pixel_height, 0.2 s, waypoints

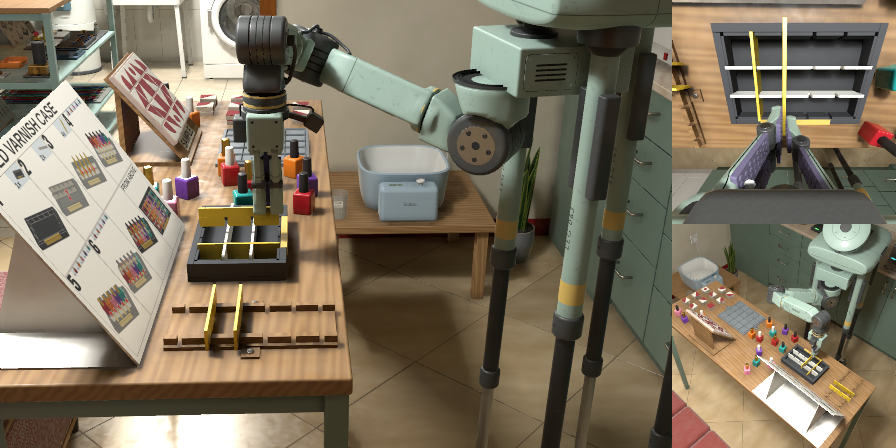R -100 471 1162, 1 100 0, -4 0 100, 3. Base. Camera 562, 0 40 92, 100 -1 0

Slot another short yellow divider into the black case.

R267202089500500500497 B500500500
